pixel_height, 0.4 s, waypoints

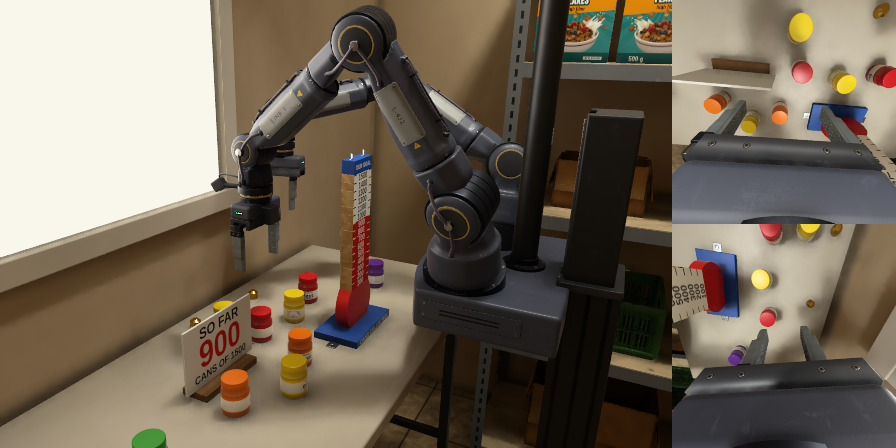R -131 355 1294, -1 100 -4, -97 0 26, 46. L -158 404 1061, 0 100 0, 46 0 89, 107. Base. Camera 626, 0 30 95, 100 -1 0

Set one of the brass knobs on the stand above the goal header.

R260241161495569504500 L257255222500498500500 B500500500
